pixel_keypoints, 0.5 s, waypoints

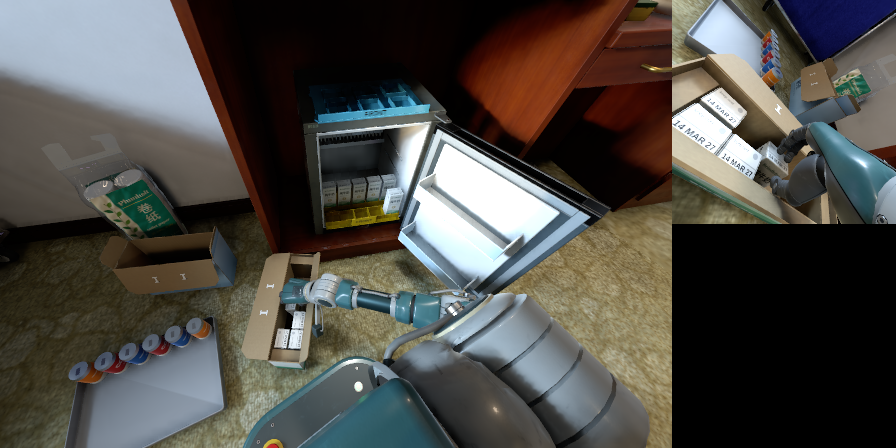R -135 258 811, -6 41 91, -99 -12 -2, 30, tips 15 26 124, 24 73 126, 6 68 125, -10 40 66, -21 39 60. Base. Head -32 52. Camera 939, 0 -61 -79

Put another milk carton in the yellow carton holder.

R462607502468614505450610495t500491501i500500499m500507500r500500500l500500500 B500500500 E501500
